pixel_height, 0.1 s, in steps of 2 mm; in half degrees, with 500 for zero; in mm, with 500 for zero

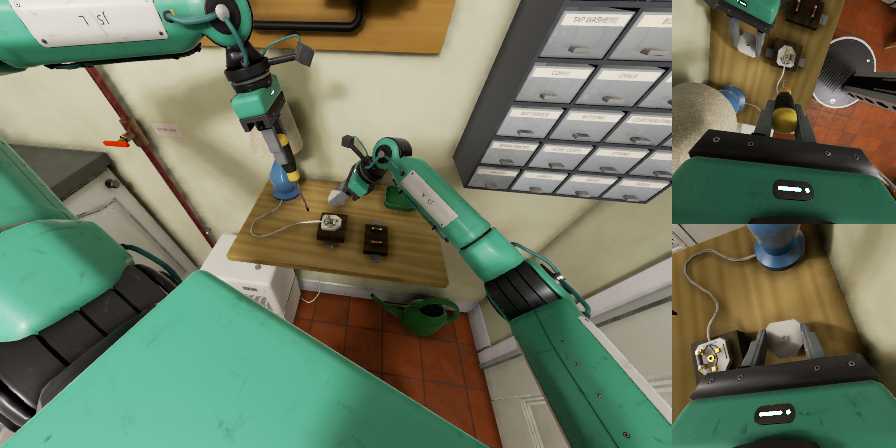R 2 437 502, -61 77 18, 28 0 96, 48. L -105 239 403, 21 98 -3, -6 -1 -100, 28. Camera 1331, 0 75 67, 100 0 0

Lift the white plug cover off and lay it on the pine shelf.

R335198440501501500490 L282152546500500500472
